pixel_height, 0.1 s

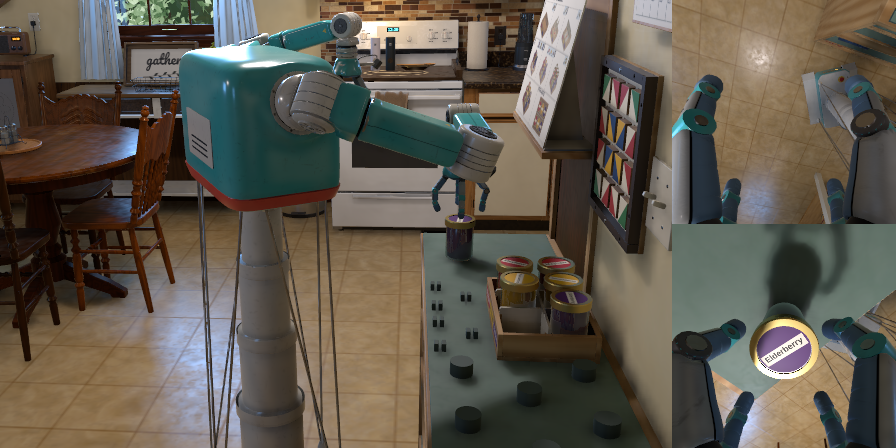R 284 551 1722, 0 100 0, -100 0 9, 89, tips 0 -51 123, 51 0 123, 0 51 123, -52 0 123. L 25 368 2133, 0 100 0, 83 0 -55, 126, tips 0 73 123, 73 0 123, 0 -73 123, -73 0 123. Base. Camera 687, -1 32 95, 100 2 0

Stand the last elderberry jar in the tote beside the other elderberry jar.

R459212121500500500493t500505500i496500500m500495500r506500500 L346102319 B500500500
